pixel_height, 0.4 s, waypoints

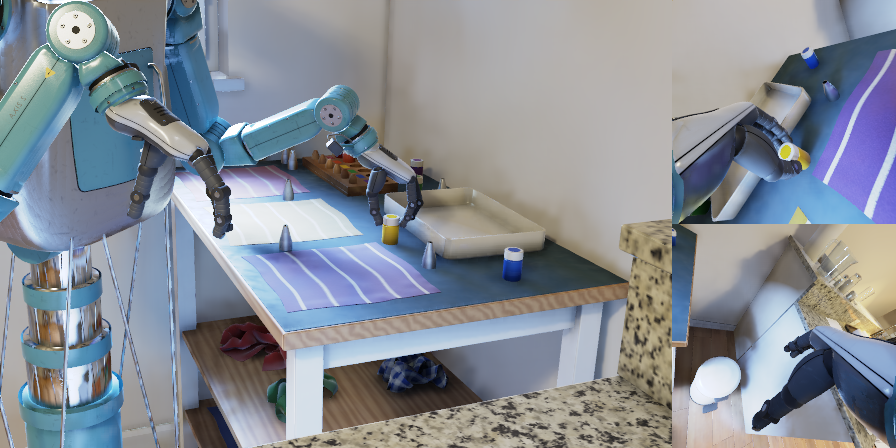R -173 293 925, 0 100 0, 92 0 -40, 96, tips 15 -12 123, 21 106 124, 4 106 125. L 112 461 1466, 0 100 0, -100 0 3, 28, tips 15 -24 125, 21 -66 126, 4 -67 125. Base. Camera 508, 1 31 95, 100 -2 0

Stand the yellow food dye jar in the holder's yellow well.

L391218047500500500482t500498499i500504499m500505500
